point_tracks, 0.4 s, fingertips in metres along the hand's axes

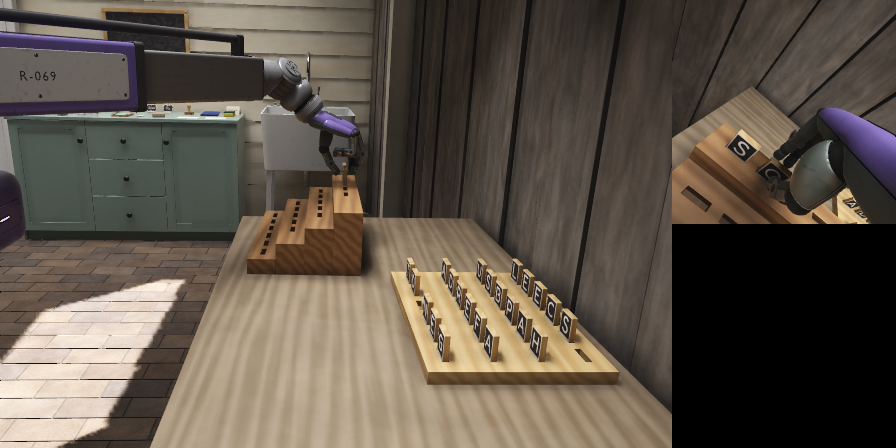R 18 -122 1195, 10 95 31, 99 -13 6, 19, tips 14 30 122, 22 64 123, 5 64 123, -9 31 78, -18 32 70. Base. Camera 382, 3 -96 -29
0: (337.7, 111.1, 1.159)
1: (334.4, 168.0, 1.194)
2: (352.1, 165.8, 1.197)
3 thumb: (0.014, 0.030, 0.122)
4 index: (0.022, 0.064, 0.123)
5 middle: (0.005, 0.064, 0.123)
6 ring: (-0.009, 0.031, 0.078)
7 little: (-0.018, 0.032, 0.070)
base: (0.000, 0.000, 0.000)

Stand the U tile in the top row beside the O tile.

0: (347.6, 95.6, 1.126)
1: (343.5, 154.6, 1.162)
2: (362.9, 152.2, 1.164)
3 thumb: (0.015, 0.030, 0.122)
4 index: (0.023, 0.065, 0.123)
5 middle: (0.006, 0.066, 0.123)
6 ring: (-0.009, 0.031, 0.077)
7 little: (-0.018, 0.033, 0.071)
